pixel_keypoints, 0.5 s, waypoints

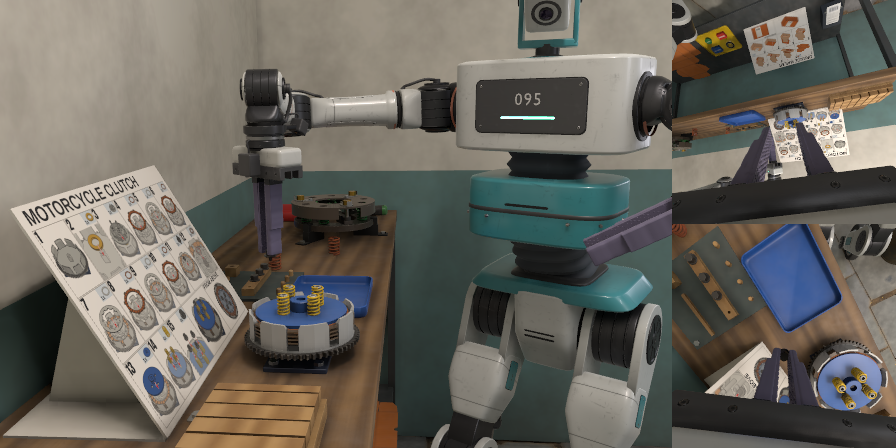R -111 37 1061, 2 98 21, 69 13 -71, 13. L 334 32 807, -82 45 36, -30 20 -93, 40. Base. Camera 1196, -2 -98 -20

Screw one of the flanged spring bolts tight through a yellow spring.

R463406350460527348471530360 L851471500 B500500500
